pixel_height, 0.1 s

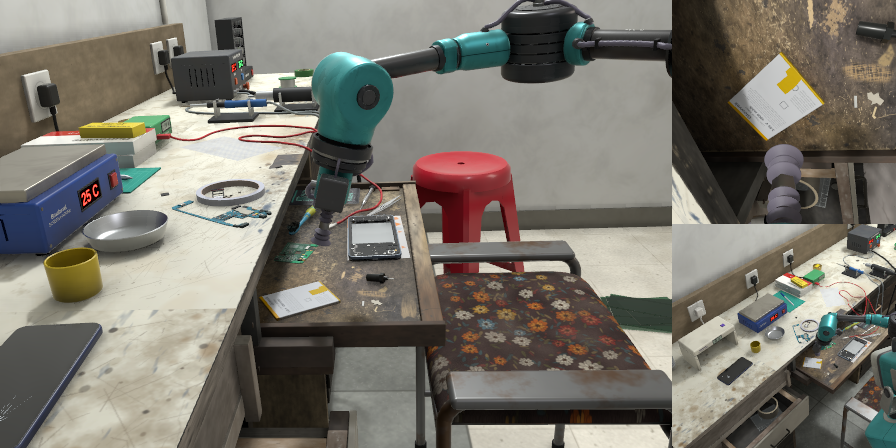R -33 279 662, -26 97 -1, 96 26 -5, 40. Camera 362, -2 36 93, 100 5 0

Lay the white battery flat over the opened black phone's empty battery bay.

R313248070499506483500
